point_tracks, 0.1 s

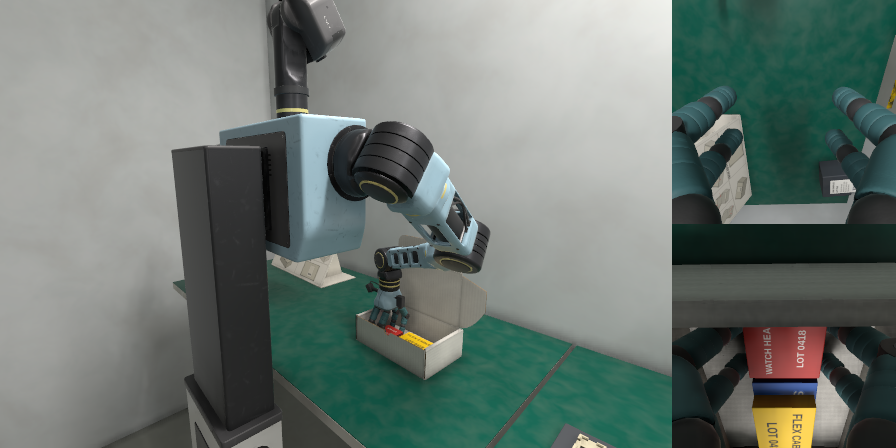R 154 314 994, 2 98 18, 78 -12 61, 53, tips 19 -34 131, 19 35 131, -19 35 131, -19 -34 131. L -44 -36 1082, 1 98 18, -78 13 -62, 68, tips 19 42 131, 19 -42 131, -19 -42 131, -19 42 131. Base. Camera 1337, -2 -98 -19
0: (388.2, 291.6, 0.972)
1: (378.9, 334.5, 0.971)
2: (396.0, 326.5, 1.016)
3: (0.019, -0.034, 0.131)
4: (0.019, 0.035, 0.131)
5: (-0.019, 0.035, 0.131)
6: (-0.019, -0.034, 0.131)
10: (320.5, 173.7, 1.060)
11: (310.0, 213.2, 1.055)
12: (332.1, 210.3, 1.109)
13: (0.019, 0.042, 0.131)
14: (0.019, -0.042, 0.131)
15: (-0.019, -0.042, 0.131)
16: (-0.019, 0.042, 0.131)
base: (0.000, 0.000, 0.000)

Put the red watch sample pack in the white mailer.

0: (388.1, 292.2, 0.972)
1: (378.4, 335.2, 0.971)
2: (396.3, 326.8, 1.017)
3: (0.019, -0.037, 0.131)
4: (0.019, 0.038, 0.131)
5: (-0.019, 0.038, 0.131)
6: (-0.019, -0.037, 0.131)
10: (320.5, 173.7, 1.060)
11: (310.0, 213.2, 1.055)
12: (332.0, 210.3, 1.109)
